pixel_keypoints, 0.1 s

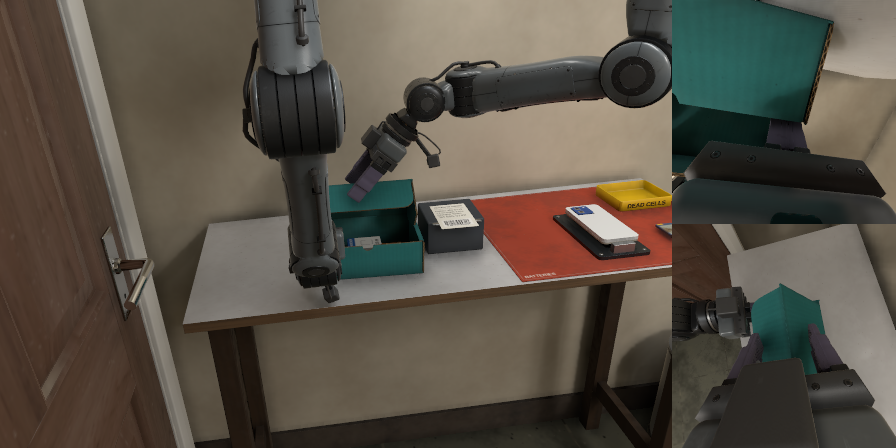R 37 -75 1053, -59 73 35, -4 -46 89, 66. L -36 14 1087, -3 -26 96, -100 9 -1, 2. Base. Camera 565, -7 -90 -43

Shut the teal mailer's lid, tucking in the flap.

R555376528520457516518442514 L482536500478509500486508500 B500500500
